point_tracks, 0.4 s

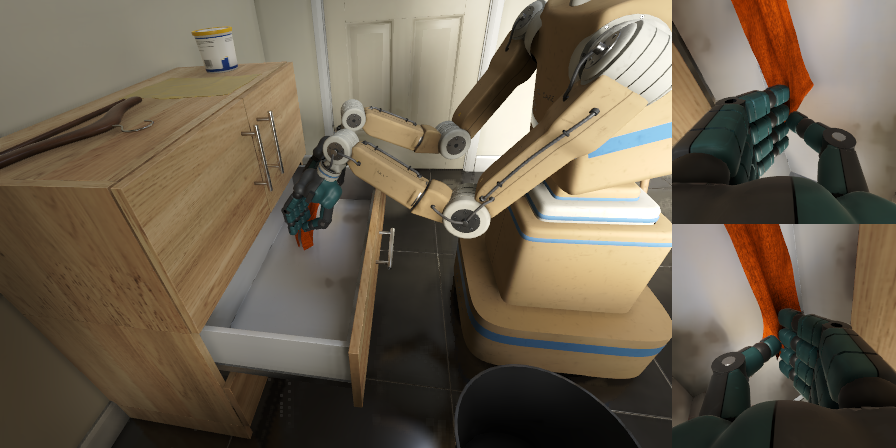R -57 -142 1134, -40 68 61, -84 -54 5, 0, tips 0 -17 180, 43 3 183, 14 3 183, -14 3 183, -43 3 183. L -96 -8 953, -41 67 62, 84 55 -4, 0, tips 0 17 180, 43 -3 183, 14 -3 183, -14 -3 183, -43 -3 183. Camera 993, -8 -80 -59
0: (332.3, 153.9, 1.061)
1: (320.9, 183.5, 1.134)
2: (316.0, 180.3, 1.135)
3: (0.000, -0.017, 0.180)
4: (0.043, 0.003, 0.183)
5: (0.014, 0.003, 0.183)
6: (-0.014, 0.003, 0.183)
7: (-0.043, 0.003, 0.183)
10: (317.5, 190.0, 0.879)
11: (304.7, 222.2, 0.953)
12: (299.0, 218.5, 0.954)
13: (0.000, 0.017, 0.180)
14: (0.043, -0.003, 0.183)
15: (0.014, -0.003, 0.183)
16: (-0.014, -0.003, 0.183)
17: (-0.043, -0.003, 0.183)

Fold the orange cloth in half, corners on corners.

0: (331.9, 154.0, 1.059)
1: (319.5, 183.2, 1.132)
2: (314.7, 179.9, 1.133)
3: (0.000, -0.005, 0.175)
4: (0.043, -0.001, 0.182)
5: (0.014, -0.001, 0.182)
6: (-0.014, -0.001, 0.182)
7: (-0.043, -0.001, 0.182)
10: (317.1, 190.4, 0.878)
11: (303.1, 222.1, 0.951)
12: (297.4, 218.2, 0.952)
13: (0.000, 0.006, 0.175)
14: (0.043, 0.001, 0.181)
15: (0.014, 0.001, 0.181)
16: (-0.014, 0.001, 0.181)
17: (-0.043, 0.001, 0.181)
